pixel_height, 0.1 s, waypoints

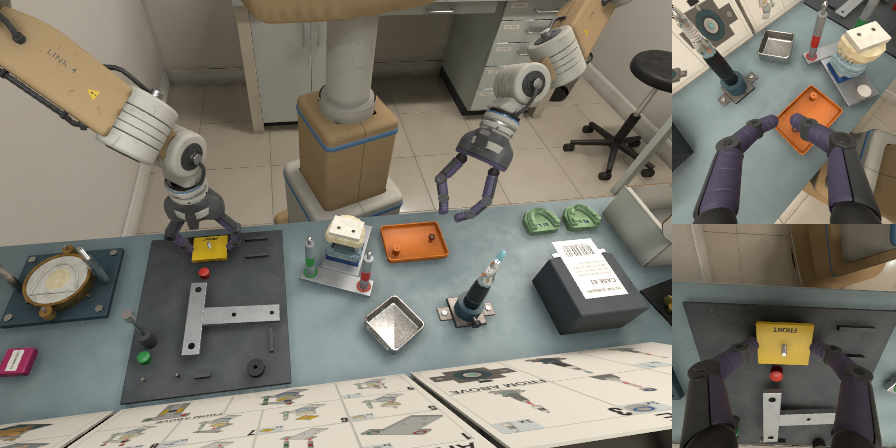R -213 604 430, 0 100 1, 99 0 13, 57, tips 0 -37 146, 0 36 146. L 228 526 464, -39 74 -55, -81 1 58, 12, tips 0 15 146, 0 -14 147. Base. Camera 630, 3 78 63, 100 -4 0

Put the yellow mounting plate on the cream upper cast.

R208245028499500499485t500514497i500480496 L452210103500502500499t500500500i500499500 B500499500
